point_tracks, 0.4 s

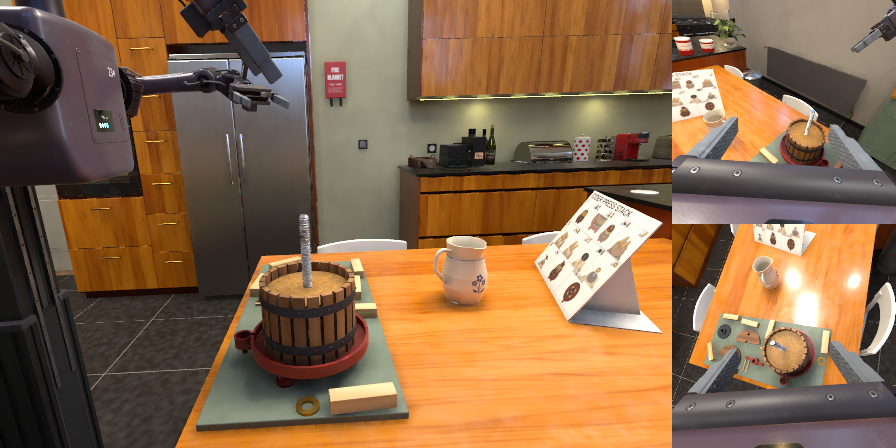R -106 -225 525, 52 65 56, 36 43 -83, 110. L -188 -330 989, 62 47 -62, -76 17 -63, 110. Base. Camera 1265, -3 -97 -25
0: (201.6, -16.2, 0.459)
1: (253.9, 64.9, 0.579)
2: (271.1, 71.5, 0.471)
10: (245.4, 91.5, 1.064)
11: (244.3, 101.3, 0.949)
12: (286.2, 103.0, 1.030)
base: (0.000, 0.000, 0.000)

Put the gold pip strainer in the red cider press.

0: (201.8, -16.1, 0.459)
1: (254.1, 64.9, 0.580)
2: (271.3, 71.4, 0.472)
10: (245.5, 91.6, 1.065)
11: (244.4, 101.4, 0.949)
12: (286.2, 103.1, 1.031)
base: (0.003, 0.041, -0.233)
